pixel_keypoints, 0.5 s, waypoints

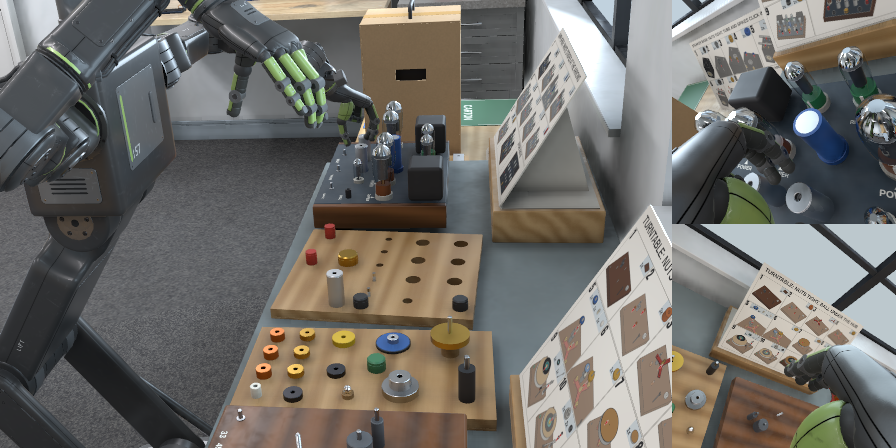R -74 -139 974, 7 90 42, 92 11 -38, 96, tips 15 -12 123, 21 106 124, 4 106 125, -13 107 122, -28 104 102. L 51 -196 1806, 9 91 40, -85 28 -45, 43, tips 14 -18 124, 24 -77 125, 5 -75 125, -10 -41 58, -21 -40 53. Base. Camera 735, -7 -90 -42

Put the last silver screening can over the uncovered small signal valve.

R429182500 L512278438505365442528357440t501501500i499502500m501500500r500500505l500500504 B500500500
